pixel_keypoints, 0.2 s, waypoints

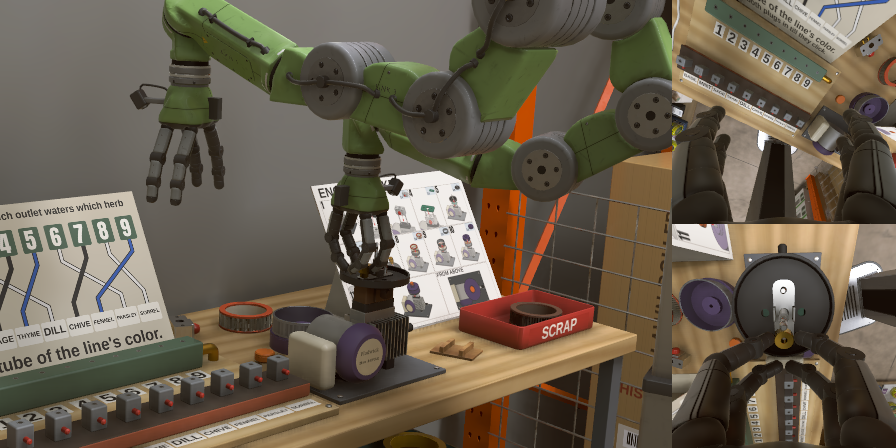R 34 66 1814, -5 98 21, 70 18 -69, 21, tips 18 -18 146, 18 19 146, -18 9 143, -18 -9 144. L -218 -54 1638, -5 98 21, 31 -18 93, 126, tips 18 74 147, 18 -74 147, -18 -74 147, -18 74 147. Base. Camera 635, 5 -98 -21

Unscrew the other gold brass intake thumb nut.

R521449504514553506520561503t500502500i500497500m500504503r500496503 L353321500 B500500500
